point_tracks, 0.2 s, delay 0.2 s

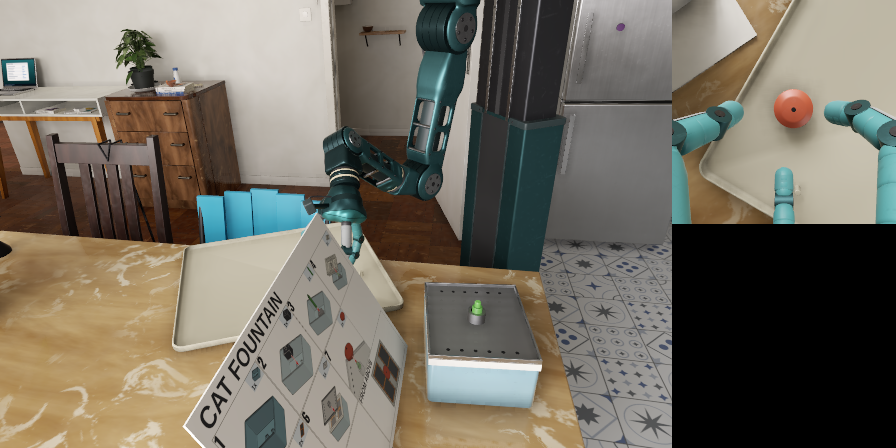R -5 79 942, -16 96 22, -26 -25 93, 78, tips 0 -47 153, 41 24 153, -41 23 153. Base. Camera 592, -6 -89 -46
0: (342.0, 204.5, 0.916)
1: (338.8, 270.2, 0.897)
2: (326.7, 254.3, 0.988)
3: (0.000, -0.047, 0.153)
4: (0.041, 0.024, 0.153)
5: (-0.041, 0.023, 0.153)
base: (0.000, 0.000, 0.000)

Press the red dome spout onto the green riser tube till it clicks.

0: (338.6, 205.0, 0.923)
1: (334.1, 270.2, 0.904)
2: (323.3, 253.8, 0.996)
4: (0.041, 0.023, 0.153)
5: (-0.040, 0.023, 0.153)
